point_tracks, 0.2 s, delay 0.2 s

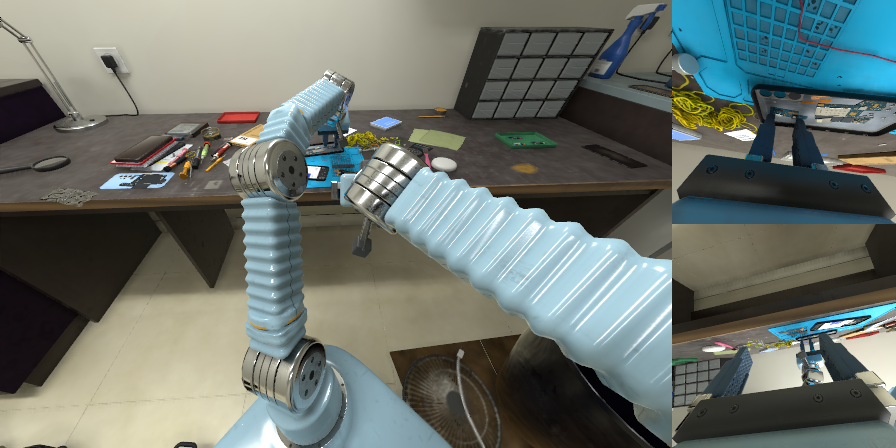R 54 -68 457, 0 -15 99, -100 0 0, 94. L -18 -285 767, -8 19 98, -99 10 -10, 27. Camera 346, 0 -72 -69
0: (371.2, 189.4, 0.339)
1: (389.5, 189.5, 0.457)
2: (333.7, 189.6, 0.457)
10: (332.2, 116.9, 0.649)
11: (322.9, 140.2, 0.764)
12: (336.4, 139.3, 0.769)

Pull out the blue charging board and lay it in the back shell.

10: (332.1, 117.0, 0.649)
11: (321.2, 140.3, 0.764)
12: (338.0, 139.3, 0.770)
